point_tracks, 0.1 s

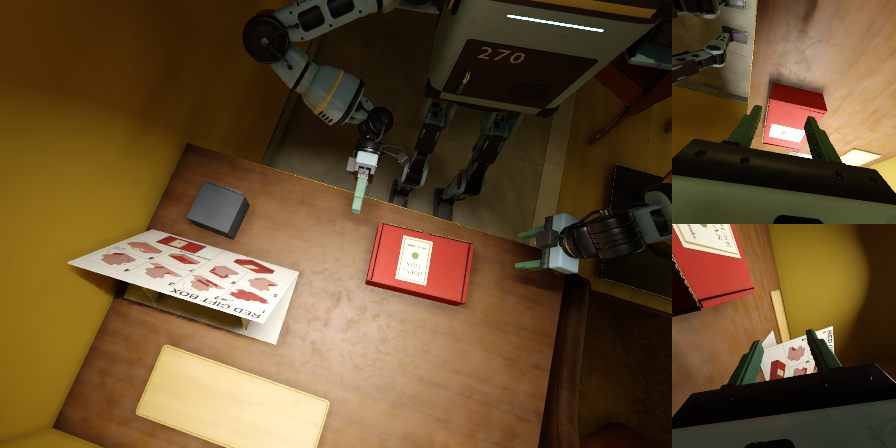R 50 -40 962, -22 97 -8, -4 -9 -99, 60. L 415 59 895, -33 20 92, -23 93 -28, 60. Base. Camera 1074, 0 -29 -96
0: (366.7, 157.7, 0.972)
1: (355.8, 208.3, 1.002)
2: (356.0, 203.9, 0.922)
10: (570.2, 241.2, 0.785)
11: (521.1, 267.1, 0.884)
12: (524.8, 232.7, 0.907)
base: (0.000, 0.000, 0.000)

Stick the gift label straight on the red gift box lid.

done
